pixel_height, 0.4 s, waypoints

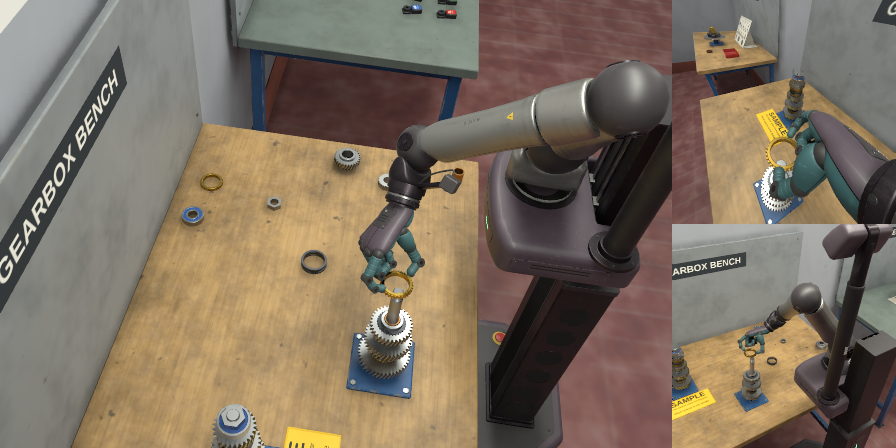R 165 939 667, 30 85 -44, -82 -1 -57, 32, tips 15 15 108, 16 79 109, 6 45 63, -10 42 56, -22 42 51. Base. Camera 1236, 5 76 65, 100 -6 0

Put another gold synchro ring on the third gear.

R395305226504496502484t500505499i500494499m500500500r500501499l500500500
